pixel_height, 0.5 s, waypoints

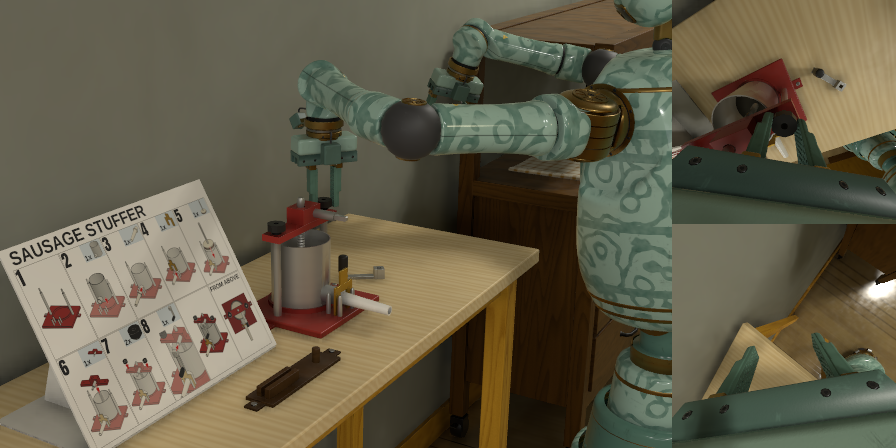R 240 519 2319, -30 94 15, 93 25 29, 71. L -20 545 1798, 0 100 -1, 93 0 36, 30. Base. Camera 727, 0 31 95, 100 0 0

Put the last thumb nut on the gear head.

R439123207 L322199183501625501490 B500500500
